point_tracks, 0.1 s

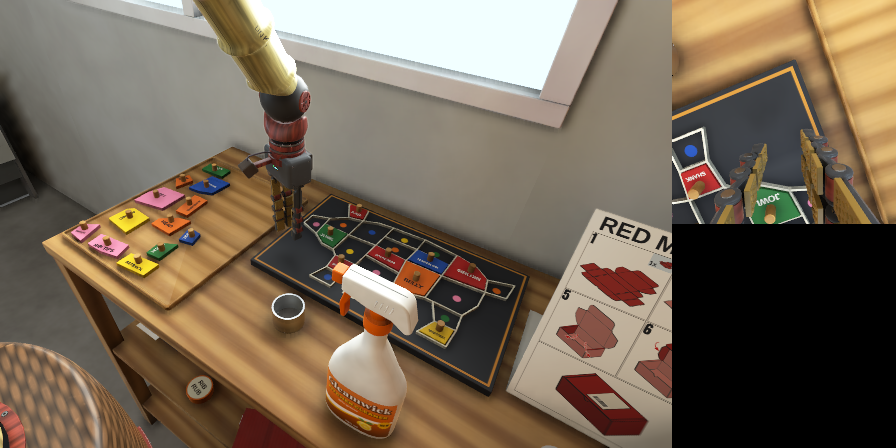R -97 3 809, -4 78 63, -61 -52 60, 34. Base. Camera 1450, 6 -78 -63
0: (287.4, 176.2, 0.733)
1: (296.5, 231.0, 0.792)
2: (283.0, 217.8, 0.825)
base: (0.000, 0.000, 0.000)

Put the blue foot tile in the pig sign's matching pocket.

0: (254.9, 172.3, 0.737)
1: (263.1, 227.9, 0.794)
2: (255.8, 213.1, 0.831)
